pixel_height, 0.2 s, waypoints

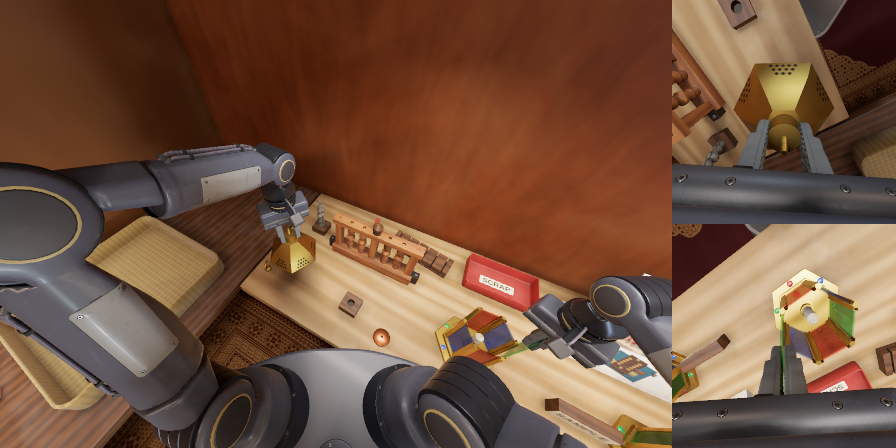R 415 533 122, 0 100 0, -55 0 83, 2. L -124 490 374, 0 100 0, -89 0 -45, 31. Base. Head 0 50. Camera 770, 0 77 64, 100 0 0

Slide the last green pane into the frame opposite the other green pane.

R520345199500501500498 L289234280500501500469 B500501500
